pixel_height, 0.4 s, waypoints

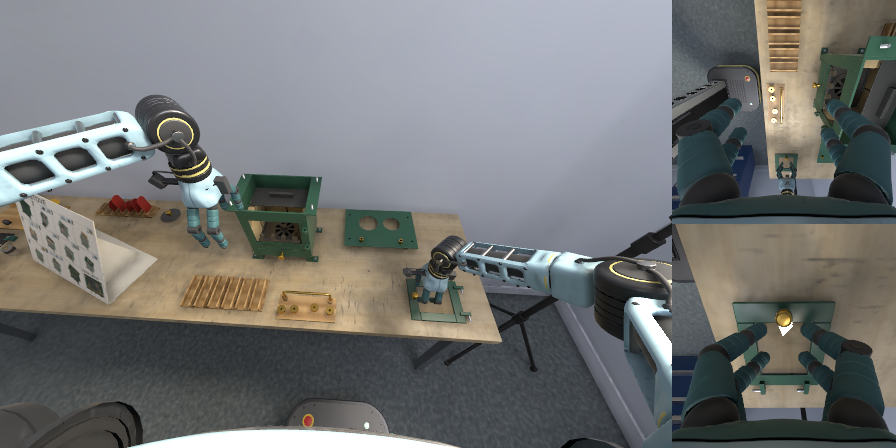R 280 719 325, 0 100 0, 6 0 100, 34, tips 19 -25 131, 19 25 131, -19 25 131, -19 -25 131. L -244 398 338, 0 100 0, 6 0 100, 88, tips 18 52 131, 19 -52 131, -19 -52 131, -19 52 131. Base. Camera 784, 0 77 64, 100 0 0

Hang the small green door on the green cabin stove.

R420296022500500500500t500500500i500500500m500500500r500500500 L222221385500500500499t500500500i500500500m500500500r500500500 B500500500
